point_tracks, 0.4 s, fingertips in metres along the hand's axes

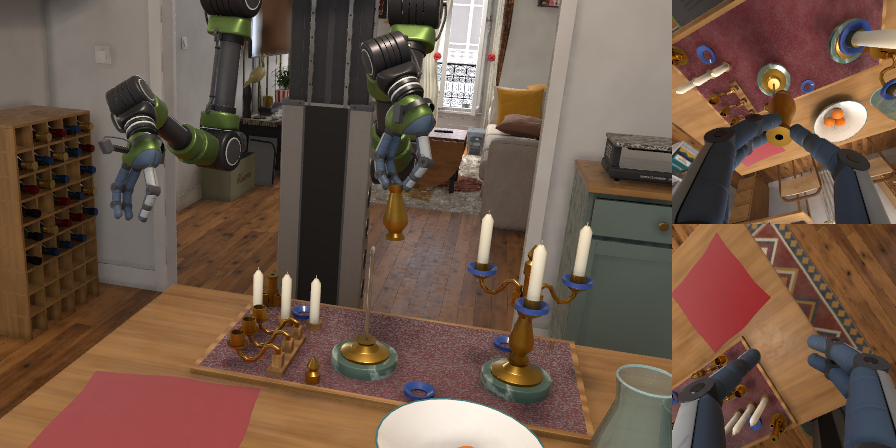R -386 -22 1279, -14 99 -4, -74 -7 67, 51, tips 0 -35 145, 12 33 146, -12 33 146. L 115 -74 1190, -13 99 9, 75 15 -65, 14, tips 0 14 143, 12 -11 145, -12 -23 147. Base. Camera 632, 6 -95 -30
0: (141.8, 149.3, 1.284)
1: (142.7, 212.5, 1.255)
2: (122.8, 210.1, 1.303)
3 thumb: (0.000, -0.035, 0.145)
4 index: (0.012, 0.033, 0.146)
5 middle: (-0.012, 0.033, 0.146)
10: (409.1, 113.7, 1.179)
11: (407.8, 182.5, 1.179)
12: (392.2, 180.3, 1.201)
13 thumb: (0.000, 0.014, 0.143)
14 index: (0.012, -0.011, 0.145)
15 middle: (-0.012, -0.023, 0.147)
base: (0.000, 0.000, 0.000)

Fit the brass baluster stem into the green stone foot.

0: (141.6, 149.3, 1.284)
1: (142.6, 212.4, 1.255)
2: (122.6, 210.1, 1.303)
10: (379.8, 111.0, 1.121)
11: (371.7, 182.6, 1.135)
12: (363.9, 180.3, 1.150)
13 thumb: (0.000, -0.001, 0.136)
14 index: (0.012, -0.005, 0.142)
15 middle: (-0.012, -0.002, 0.139)
